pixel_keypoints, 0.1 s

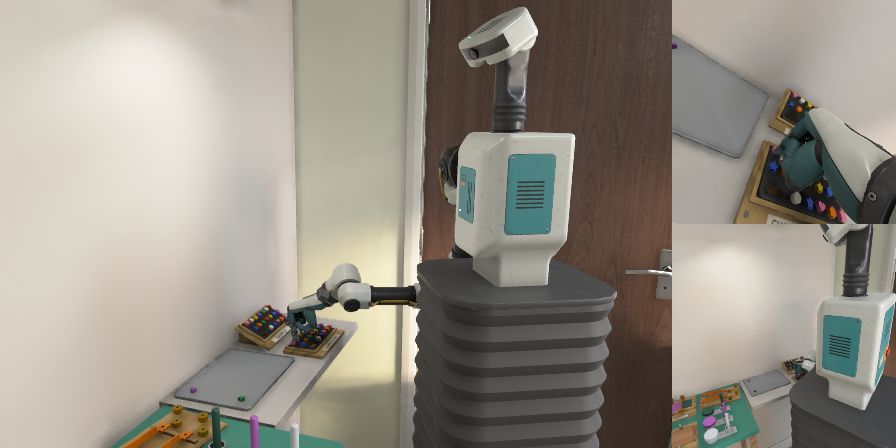R -112 311 1431, -20 96 18, -91 -25 34, 0, tips 21 44 80, 18 46 124, 6 44 75, -10 40 66, -22 39 59. Base. Camera 1445, 0 -98 -19

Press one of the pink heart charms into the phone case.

R468609502463671503457668503t500500500i500502500m500500501r500499500l500500500
